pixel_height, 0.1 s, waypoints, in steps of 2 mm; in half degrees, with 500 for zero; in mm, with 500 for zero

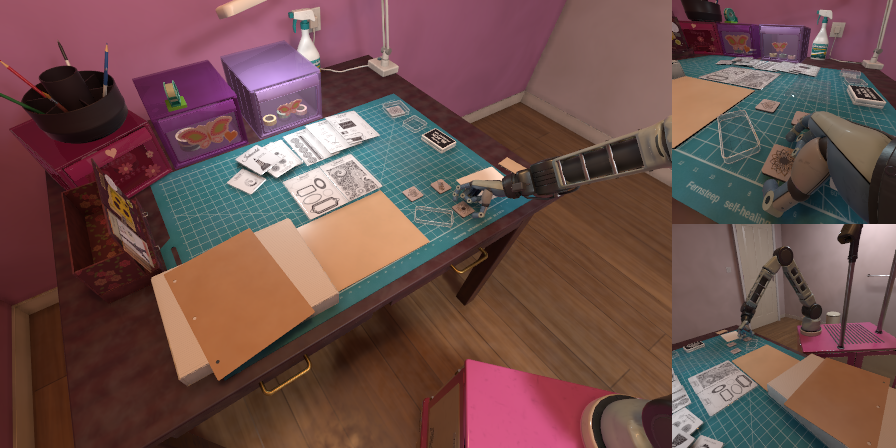R 351 688 610, -51 80 -32, -53 0 85, 38, tips 13 5 96, 13 74 97, 5 37 63, -8 34 56, -18 33 50. Camera 1454, 0 78 63, 100 0 0

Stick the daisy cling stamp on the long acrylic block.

R461210378500500500501t499500500i500501500m500501500r500500501l500499500
